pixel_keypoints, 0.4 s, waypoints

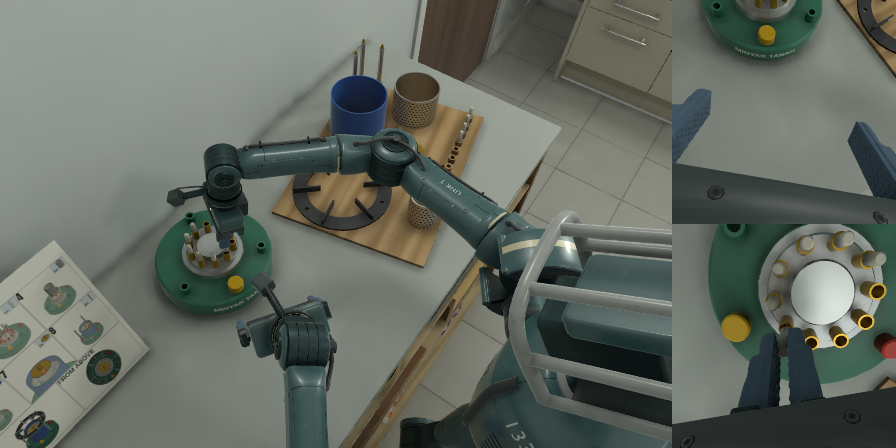R -226 31 1181, -14 63 76, -41 -74 53, 8. L -95 148 962, -25 -5 97, 93 -30 23, 110. Base. Camera 1127, 2 -59 -81

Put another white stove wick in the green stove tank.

R389476521390539522387527518 L454658500
